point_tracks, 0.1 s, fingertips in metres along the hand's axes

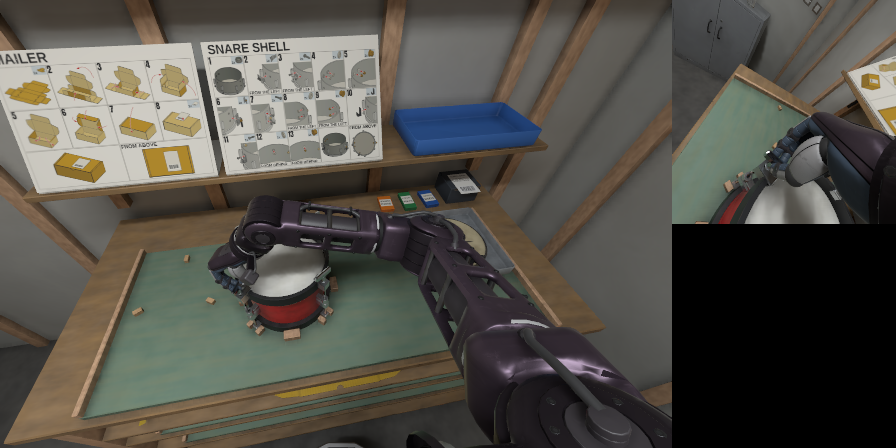R -203 122 553, 2 73 68, -98 -11 14, 4, tips 12 27 104, 19 45 104, 6 43 105, -9 36 47, -18 35 43. Base. Head -22 46. Camera 707, 0 -70 -72
0: (215.6, 243.0, 0.472)
1: (239.9, 284.5, 0.552)
2: (228.8, 282.8, 0.555)
3 thumb: (0.012, 0.027, 0.104)
4 index: (0.019, 0.045, 0.104)
5 middle: (0.006, 0.043, 0.105)
6 ring: (-0.009, 0.036, 0.047)
7 little: (-0.018, 0.035, 0.043)
base: (0.000, 0.000, 0.000)
head: (-0.384, 0.801)

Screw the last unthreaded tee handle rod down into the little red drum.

0: (215.5, 242.6, 0.471)
1: (239.0, 284.1, 0.551)
2: (229.8, 282.8, 0.554)
3 thumb: (0.012, 0.037, 0.101)
4 index: (0.019, 0.043, 0.104)
5 middle: (0.005, 0.038, 0.102)
6 ring: (-0.009, 0.036, 0.046)
head: (-0.382, 0.800)
